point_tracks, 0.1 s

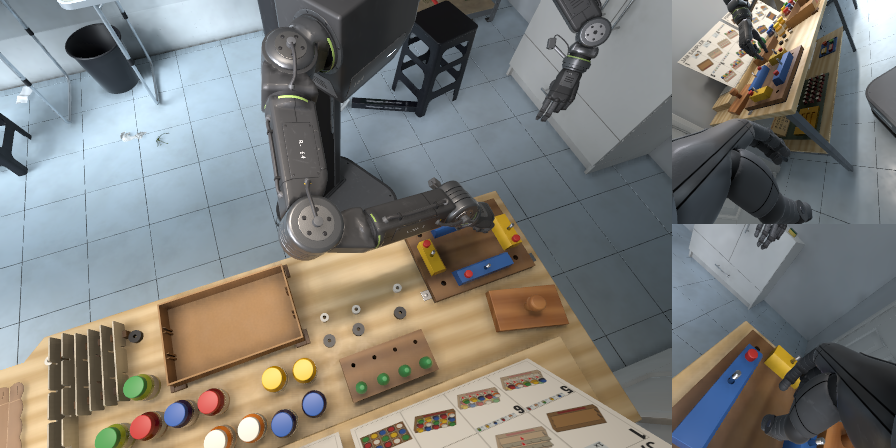R 319 1 858, 2 44 90, 95 -28 11, 18, tips 13 18 105, 13 61 105, 6 37 62, -8 34 55, -18 34 49. L 594 -327 1011, 2 44 90, 44 -81 39, 50, tips 13 -8 105, 20 -71 105, 5 -70 106, -8 -34 55, -18 -33 50. Base. Camera 845, -1 -44 -90
0: (484.0, 198.5, 0.750)
1: (459.2, 225.6, 0.855)
2: (473.6, 221.2, 0.860)
3: (0.013, 0.018, 0.105)
4: (0.013, 0.061, 0.105)
5: (0.006, 0.037, 0.062)
6: (-0.008, 0.034, 0.055)
7: (-0.018, 0.034, 0.049)
10: (566.7, 74.3, 0.903)
11: (545.3, 100.2, 1.024)
12: (540.0, 117.1, 0.997)
13: (0.013, -0.008, 0.105)
14: (0.020, -0.071, 0.105)
15: (0.005, -0.070, 0.106)
16: (-0.008, -0.034, 0.055)
17: (-0.018, -0.033, 0.050)
base: (0.000, 0.000, 0.000)

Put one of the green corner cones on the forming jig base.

0: (469.6, 221.5, 0.726)
1: (445.1, 245.5, 0.832)
2: (460.7, 242.7, 0.835)
3: (0.013, 0.018, 0.104)
6: (-0.008, 0.033, 0.056)
7: (-0.018, 0.033, 0.049)
14: (0.020, -0.070, 0.105)
17: (-0.017, -0.033, 0.050)
